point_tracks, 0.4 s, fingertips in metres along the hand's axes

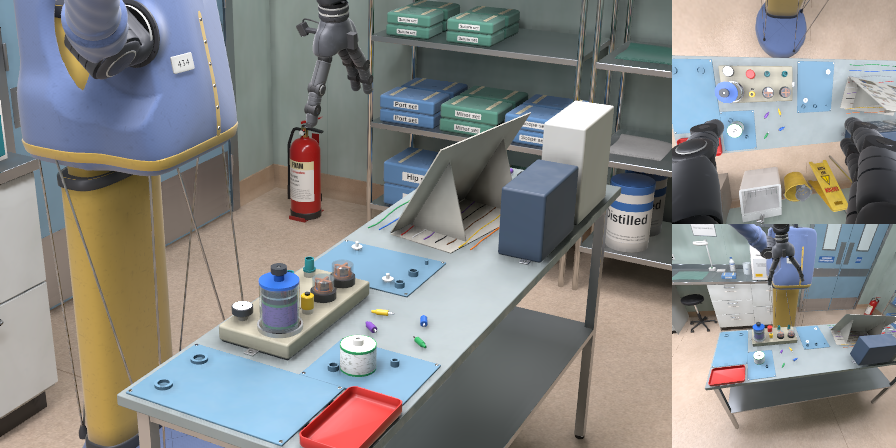R 3 -253 2181, 4 85 53, 56 -46 69, 152, tips 0 -92 177, 15 90 178, -15 90 178. Base. Camera 1052, 0 -92 -38
0: (334.2, 43.8, 2.117)
1: (312.2, 115.3, 2.121)
2: (359.7, 83.3, 2.240)
3 thumb: (0.000, -0.092, 0.177)
4 index: (0.015, 0.090, 0.178)
5 middle: (-0.015, 0.090, 0.178)
base: (0.000, 0.000, 0.000)

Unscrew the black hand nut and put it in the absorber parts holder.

0: (332.2, 43.6, 2.118)
1: (308.7, 114.2, 2.112)
2: (357.2, 87.3, 2.236)
